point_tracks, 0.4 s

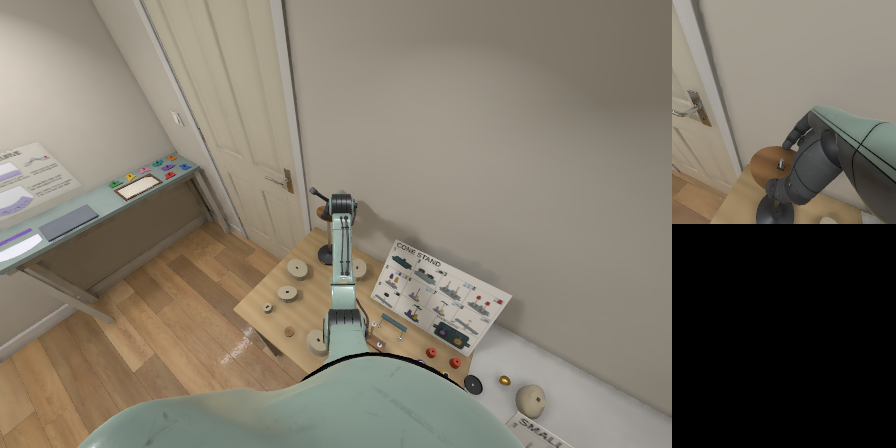R -28 -57 955, -42 38 82, 54 -62 57, 37, tips 20 18 148, 20 93 150, 8 54 76, -13 51 67. Base. Head 28 48. Camera 992, 0 -67 -74
0: (341.0, 195.2, 0.856)
1: (324.4, 213.3, 0.939)
2: (332.0, 205.3, 0.971)
3: (0.020, 0.018, 0.148)
4: (0.020, 0.093, 0.150)
5: (0.008, 0.054, 0.076)
6: (-0.013, 0.051, 0.067)
base: (0.000, 0.000, 0.000)
head: (0.492, 0.834)

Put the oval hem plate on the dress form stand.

0: (340.6, 210.2, 0.913)
1: (325.9, 224.9, 1.000)
2: (331.2, 219.0, 1.023)
3: (0.020, 0.030, 0.147)
4: (0.021, 0.081, 0.148)
